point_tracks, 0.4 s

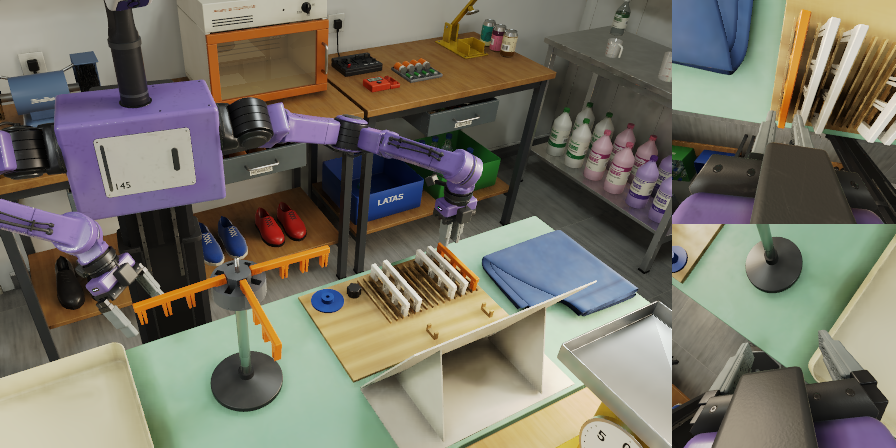R -391 183 1195, 50 78 37, -32 56 -76, 94. L 291 37 1500, -3 80 60, -88 25 -39, 24. Base. Camera 1006, 3 -80 -60
0: (105.9, 268.3, 1.151)
1: (159.1, 294.2, 1.239)
2: (127.4, 332.1, 1.152)
10: (455.7, 198.7, 1.429)
11: (441.4, 239.5, 1.492)
12: (455.2, 235.0, 1.509)
base: (0.000, 0.000, 0.000)

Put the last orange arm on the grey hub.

0: (105.8, 268.3, 1.151)
1: (159.0, 294.2, 1.239)
2: (127.3, 332.1, 1.152)
10: (453.6, 205.6, 1.440)
11: (439.5, 245.8, 1.503)
12: (453.3, 241.3, 1.520)
